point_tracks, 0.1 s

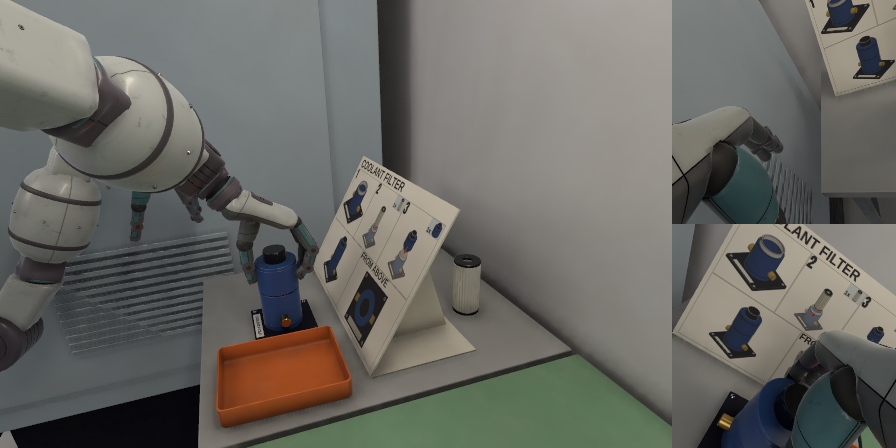R -108 85 789, 8 93 35, 97 -15 19, 69, tips 20 9 153, 29 100 155, 5 96 154. L -384 0 955, 8 93 36, -73 30 -62, 119, tips 21 14 152, 30 -130 154, 6 -130 154. Base. Camera 481, -7 -93 -36
0: (269.3, 208.0, 0.747)
1: (253.9, 272.4, 0.781)
2: (301.0, 264.4, 0.797)
3: (0.020, 0.009, 0.153)
4: (0.029, 0.100, 0.155)
5: (0.005, 0.096, 0.154)
10: (154.0, 171.9, 0.911)
11: (135.1, 232.8, 0.912)
12: (194.8, 214.4, 0.998)
13: (0.021, 0.014, 0.152)
14: (0.030, -0.130, 0.154)
15: (0.006, -0.130, 0.154)
base: (0.000, 0.000, 0.000)

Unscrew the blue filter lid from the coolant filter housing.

0: (270.0, 207.6, 0.749)
1: (260.7, 274.0, 0.773)
2: (295.1, 261.1, 0.812)
3: (0.023, 0.028, 0.152)
4: (0.029, 0.088, 0.154)
5: (0.006, 0.091, 0.153)
10: (154.5, 172.0, 0.912)
11: (135.6, 232.9, 0.913)
12: (195.1, 214.4, 0.999)
